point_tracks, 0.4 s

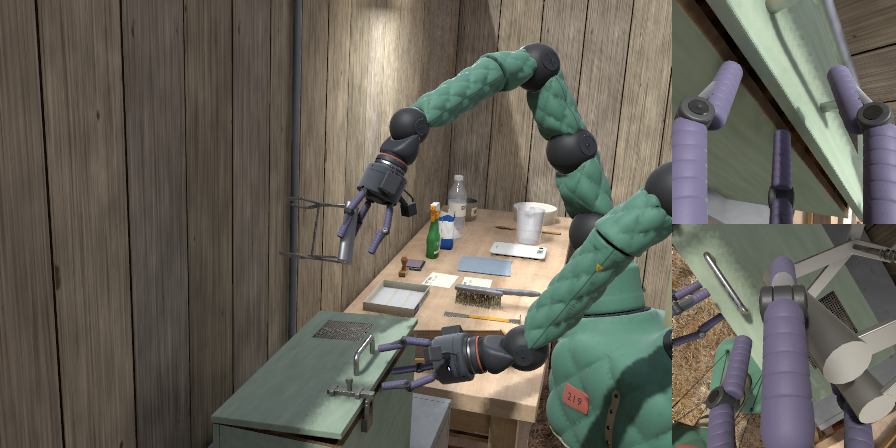R 36 31 1482, -43 89 -15, -88 -37 31, 62. L 96 257 1416, -90 20 37, -27 -95 -14, 63. Camera 1800, 3 -97 -25
0: (381.1, 183.0, 1.500)
1: (373.6, 248.1, 1.469)
2: (334.9, 231.5, 1.495)
10: (453.5, 357.5, 1.371)
11: (382.8, 345.4, 1.410)
12: (395.1, 388.4, 1.422)

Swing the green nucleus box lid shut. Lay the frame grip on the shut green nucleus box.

0: (379.6, 203.1, 1.475)
1: (373.6, 269.0, 1.483)
2: (343.7, 259.1, 1.468)
10: (457.3, 336.8, 1.303)
11: (385.7, 342.5, 1.347)
12: (401.3, 375.2, 1.352)
